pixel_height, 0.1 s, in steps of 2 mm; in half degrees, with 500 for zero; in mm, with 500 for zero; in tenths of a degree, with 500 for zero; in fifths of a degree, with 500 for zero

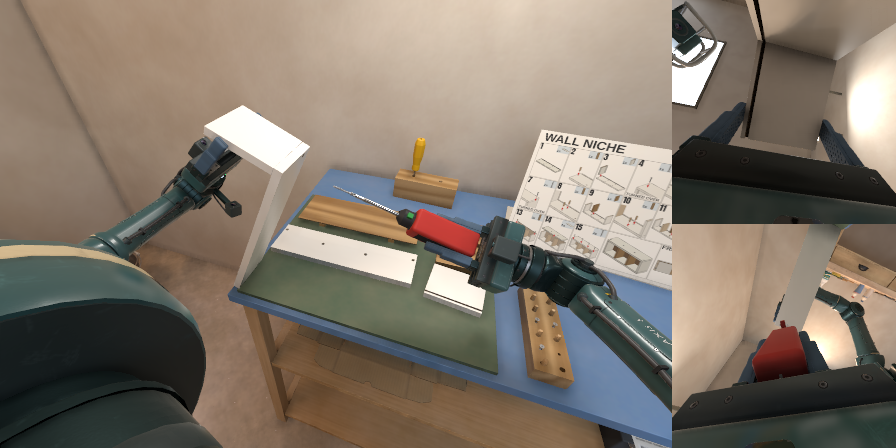R 169 326 391, -91 -15 39, -40 55 -73, 42. L -158 188 482, 67 -70 -26, 34 -2 94, 99. Base. Head 36 38. Camera 1353, 0 62 79, 100 0 0

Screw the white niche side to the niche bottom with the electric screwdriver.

R415219521497505512490 L240134580500500500490 B500500500 E499500
